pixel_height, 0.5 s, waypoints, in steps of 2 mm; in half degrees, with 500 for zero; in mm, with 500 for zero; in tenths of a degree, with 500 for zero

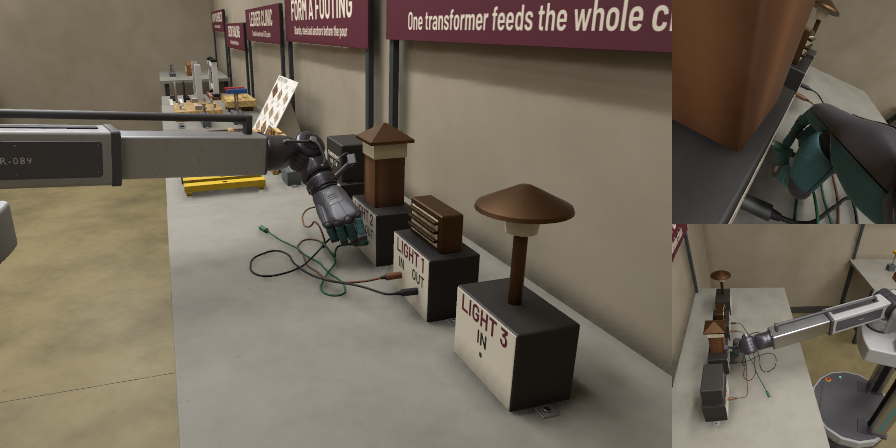R 41 427 1091, 32 95 2, 29 -7 -95, 0, tips 17 38 104, 19 57 103, 7 32 70, -8 29 64, -17 31 56. Base. Camera 1309, -1 33 95, 100 2 0

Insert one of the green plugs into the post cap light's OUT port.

R365245441500500500500t504521482i505480483m500500500r500500499l500500500 B500500500
